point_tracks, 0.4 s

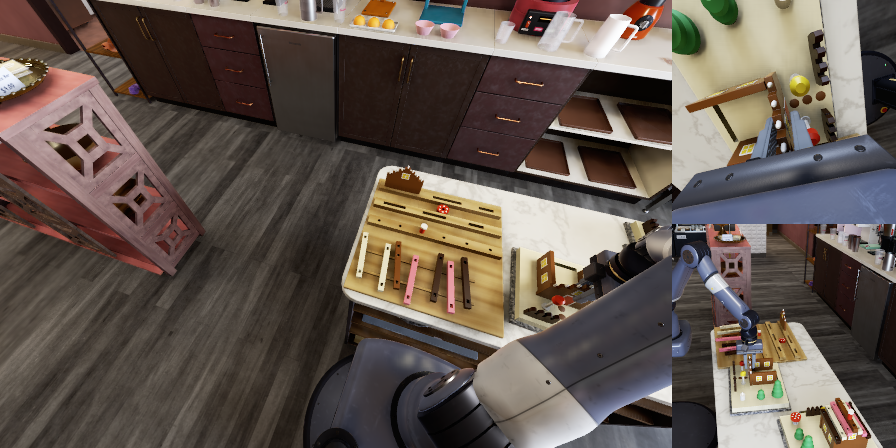R 612 174 671, 0 57 82, -37 76 -53, 22. Base. Camera 752, 0 -57 -82
0: (620.4, 271.9, 0.573)
1: (577.9, 284.8, 0.683)
2: (579.7, 299.8, 0.660)
base: (0.000, 0.000, 0.000)

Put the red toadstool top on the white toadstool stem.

0: (623.1, 270.2, 0.567)
1: (579.8, 283.5, 0.677)
2: (581.7, 298.6, 0.655)
